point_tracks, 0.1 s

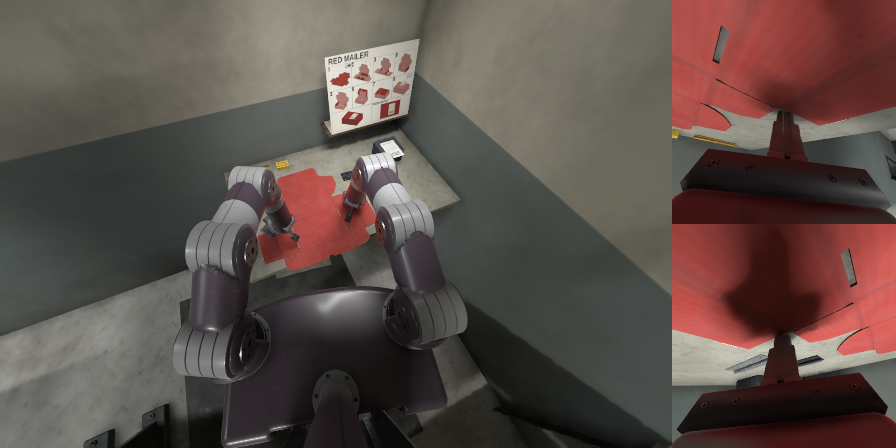R 83 -119 1033, 7 -10 99, -99 -11 6, 0. L -285 15 954, -48 10 87, -60 69 -40, 0. Base. Camera 852, 0 -50 -87
0: (353.2, 196.9, 0.914)
1: (355.1, 197.5, 1.032)
2: (350.8, 197.0, 1.033)
10: (275.0, 223.8, 0.849)
11: (266.5, 228.1, 0.950)
12: (269.9, 224.8, 0.958)
base: (0.000, 0.000, 0.000)

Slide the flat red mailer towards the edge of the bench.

0: (354.6, 199.1, 0.908)
1: (356.3, 199.4, 1.027)
2: (352.0, 199.0, 1.028)
10: (275.7, 226.6, 0.842)
11: (267.0, 230.7, 0.943)
12: (270.4, 227.4, 0.951)
base: (-0.039, -0.009, -0.002)
